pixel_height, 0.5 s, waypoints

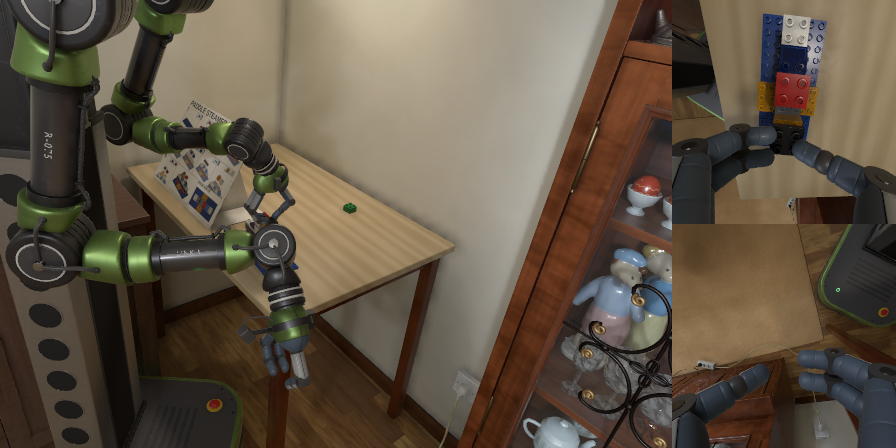R -24 639 582, -1 99 -12, -52 10 85, 25, tips 0 -22 130, 12 20 130, -12 20 130. L -110 583 1051, 0 100 0, 85 0 53, 15, tips 0 16 129, 12 -15 130, -12 -16 130. Base. Camera 698, 5 48 88, 99 -11 0

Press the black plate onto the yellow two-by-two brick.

R283379059t500500499i500500500m500500500 L269222106501499500485t500495497i500505498m500505498 B500500500
